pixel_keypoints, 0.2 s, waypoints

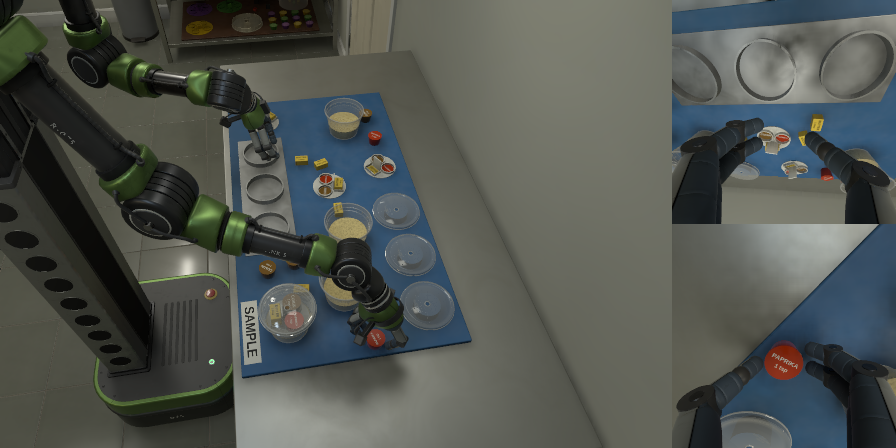R 85 241 1020, -2 63 78, -87 -40 30, 45, tips 0 -32 145, 12 31 146, -12 31 146. L -166 -199 1243, 32 62 72, -2 -75 66, 45, tips 0 31 145, 12 -30 146, -12 -30 147. Base. Camera 985, 2 -62 -78

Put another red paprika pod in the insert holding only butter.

R544627500551677501526658499t500501500i500499500m500499500 L415329500436373498434395502t500500500m500500500 B500500500
